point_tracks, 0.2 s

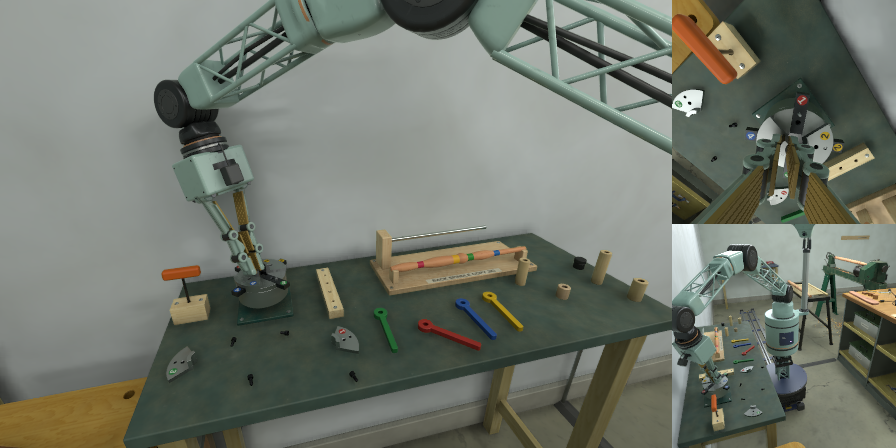R -183 84 696, 30 93 23, 54 -36 76, 9. Base. Camera 1325, -4 -92 -40
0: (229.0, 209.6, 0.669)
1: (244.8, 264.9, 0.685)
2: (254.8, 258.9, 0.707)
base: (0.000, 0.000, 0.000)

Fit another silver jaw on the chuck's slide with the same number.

0: (229.3, 210.8, 0.669)
1: (246.6, 265.1, 0.689)
2: (253.5, 260.8, 0.704)
